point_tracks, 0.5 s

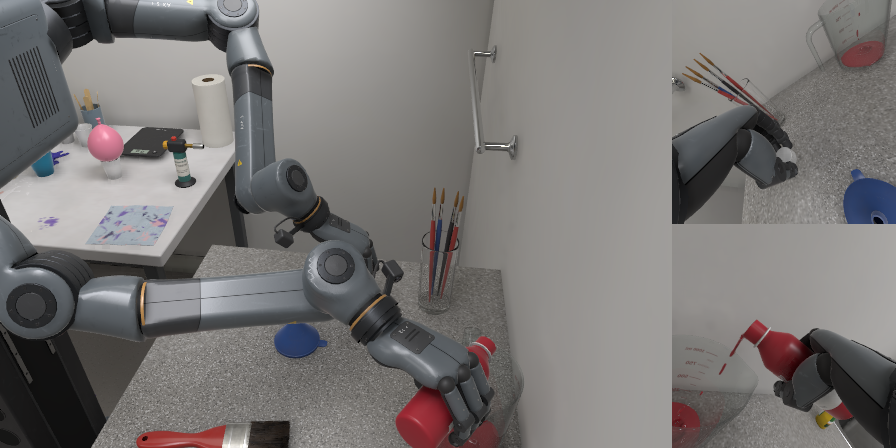R 147 222 616, 37 90 24, 64 -6 -76, 1, tips 17 35 121, 24 57 122, 6 47 122, -13 53 120. L 23 103 950, 2 82 57, -100 3 -1, 21, tips 17 -26 124, 25 -62 125, 6 -65 124, -14 -43 56. Camera 711, -3 -82 -57
0: (428.8, 327.8, 0.587)
1: (455.7, 415.1, 0.624)
2: (470.7, 419.0, 0.608)
3: (0.017, 0.035, 0.121)
4: (0.024, 0.057, 0.122)
5: (0.006, 0.047, 0.122)
6: (-0.013, 0.053, 0.120)
10: (347.7, 225.9, 0.881)
11: (336.5, 281.6, 0.950)
12: (359.6, 280.9, 0.950)
13: (0.017, -0.026, 0.124)
14: (0.025, -0.062, 0.125)
15: (0.006, -0.065, 0.124)
16: (-0.014, -0.043, 0.056)

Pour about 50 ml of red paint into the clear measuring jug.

0: (416.5, 343.5, 0.575)
1: (454.0, 419.4, 0.622)
2: (467.6, 424.3, 0.606)
3: (0.020, 0.058, 0.113)
4: (0.024, 0.046, 0.119)
5: (0.006, 0.046, 0.121)
6: (-0.013, 0.051, 0.119)
10: (347.3, 225.7, 0.881)
11: (340.3, 281.3, 0.949)
12: (355.0, 280.9, 0.950)
13: (0.020, -0.056, 0.112)
14: (0.024, -0.049, 0.120)
15: (0.006, -0.049, 0.118)
